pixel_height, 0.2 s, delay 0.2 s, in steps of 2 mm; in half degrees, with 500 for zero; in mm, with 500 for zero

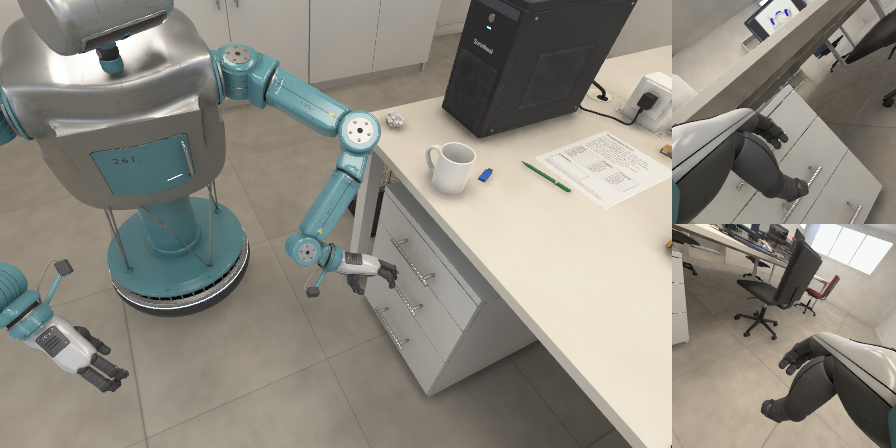R -363 734 319, 28 95 16, 68 -8 -73, 53, tips 15 13 124, 21 81 125, 4 81 125. L 145 832 571, 42 91 3, -90 42 -6, 62, tips 15 -8 124, 21 -86 125, 4 -86 125. Camera 1367, 4 73 68, 100 -6 0

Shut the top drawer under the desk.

done
